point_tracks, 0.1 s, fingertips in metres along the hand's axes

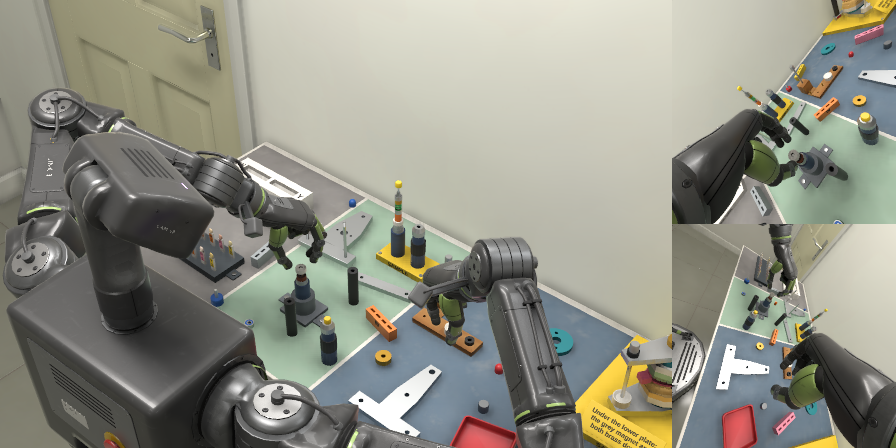R 154 147 1280, 4 78 62, -39 -56 73, 15, tips 15 25 125, 15 68 126, 6 43 74, -10 40 66, -21 39 60. L -62 58 1530, 10 76 64, -92 32 -24, 29, tips 15 -25 124, 23 -69 125, 7 -68 125, -10 -40 66, -21 -39 59. Base. Camera 1926, -3 -78 -62
0: (445.5, 262.7, 1.205)
1: (448.1, 333.6, 1.267)
2: (436.3, 317.7, 1.293)
3 thumb: (0.015, 0.025, 0.125)
4 index: (0.015, 0.068, 0.126)
5 middle: (0.006, 0.043, 0.074)
6 ring: (-0.010, 0.040, 0.066)
7 little: (-0.021, 0.039, 0.060)
10: (289.4, 202.7, 1.453)
11: (285.6, 261.6, 1.525)
12: (311.7, 252.2, 1.536)
13 thumb: (0.015, -0.025, 0.124)
14 index: (0.023, -0.069, 0.125)
15 middle: (0.007, -0.068, 0.125)
16 ring: (-0.010, -0.040, 0.066)
17 little: (-0.021, -0.039, 0.059)
base: (0.000, 0.000, 0.000)

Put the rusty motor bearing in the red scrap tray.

0: (445.4, 262.6, 1.206)
1: (448.2, 333.7, 1.267)
2: (436.2, 317.6, 1.293)
3 thumb: (0.015, 0.026, 0.125)
5 middle: (0.006, 0.043, 0.073)
7 little: (-0.021, 0.039, 0.059)
10: (289.2, 208.5, 1.459)
11: (285.3, 266.9, 1.530)
12: (311.4, 257.5, 1.542)
13 thumb: (0.015, -0.024, 0.124)
14 index: (0.023, -0.068, 0.125)
15 middle: (0.007, -0.069, 0.125)
16 ring: (-0.010, -0.040, 0.065)
17 little: (-0.021, -0.039, 0.060)
